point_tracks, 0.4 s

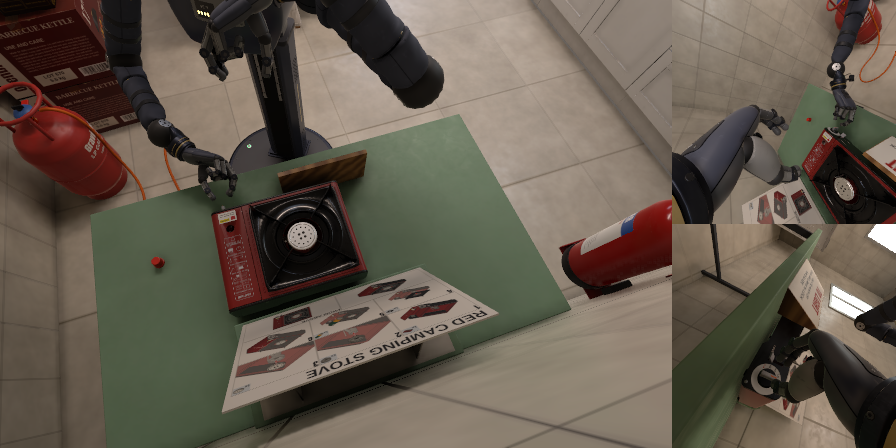R -309 -82 945, 28 95 -12, 96 -27 12, 28, tips 15 25 124, 23 69 126, 6 68 125, -10 40 66, -22 39 60. L -162 -270 619, 1 74 68, 100 -3 2, 60, tips 15 -9 124, 24 -84 125, 6 -85 125, -10 -40 66, -21 -39 60. Base. Camera 902, 1 -38 -92
0: (208.9, 151.0, 0.959)
1: (210.7, 194.8, 0.942)
2: (228.6, 190.2, 0.948)
3: (0.015, 0.025, 0.124)
4: (0.023, 0.069, 0.126)
5: (0.006, 0.068, 0.125)
6: (-0.010, 0.040, 0.066)
7: (-0.022, 0.039, 0.060)
10: (228.6, -11.9, 0.538)
11: (265.9, 68.8, 0.620)
12: (220.1, 69.6, 0.618)
13: (0.015, -0.009, 0.124)
14: (0.024, -0.084, 0.125)
15: (0.006, -0.085, 0.125)
16: (-0.010, -0.040, 0.066)
17: (-0.021, -0.039, 0.060)
base: (0.000, 0.000, 0.000)

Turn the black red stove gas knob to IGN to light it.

0: (208.9, 151.7, 0.958)
1: (210.9, 195.5, 0.941)
2: (228.4, 191.0, 0.947)
3: (0.015, 0.026, 0.124)
4: (0.023, 0.068, 0.126)
5: (0.006, 0.069, 0.125)
7: (-0.021, 0.039, 0.060)
10: (228.2, -11.6, 0.538)
11: (265.6, 69.0, 0.620)
12: (219.7, 69.9, 0.618)
14: (0.023, -0.084, 0.125)
